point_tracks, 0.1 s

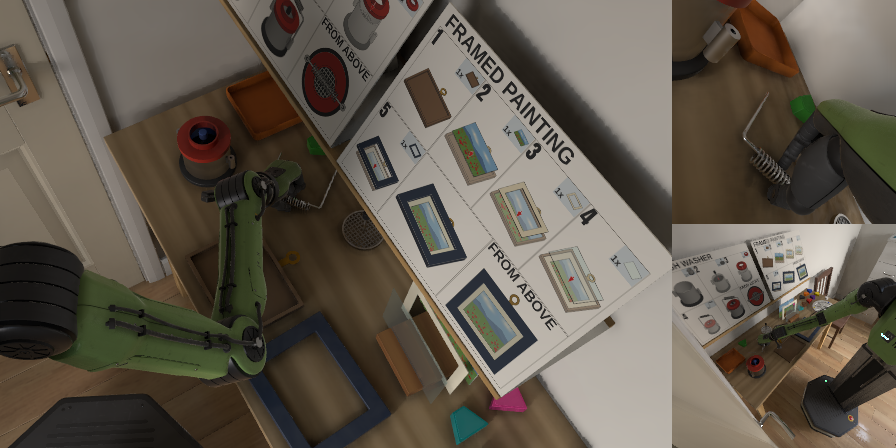R -92 -49 1423, 25 48 84, 32 -86 40, 9, tips 15 30 124, 15 64 126, 7 44 63, -10 42 56. Base. Camera 1257, 6 -46 -88
0: (268.6, 164.7, 1.323)
1: (285.8, 204.3, 1.418)
2: (290.9, 191.8, 1.429)
3: (0.015, 0.030, 0.124)
4: (0.015, 0.064, 0.126)
5: (0.007, 0.044, 0.063)
6: (-0.010, 0.042, 0.056)
base: (0.000, 0.000, 0.000)

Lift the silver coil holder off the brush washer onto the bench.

0: (268.6, 164.7, 1.323)
1: (285.1, 206.1, 1.416)
2: (291.6, 190.2, 1.431)
3: (0.015, 0.023, 0.124)
4: (0.014, 0.068, 0.125)
5: (0.007, 0.043, 0.070)
6: (-0.010, 0.041, 0.061)
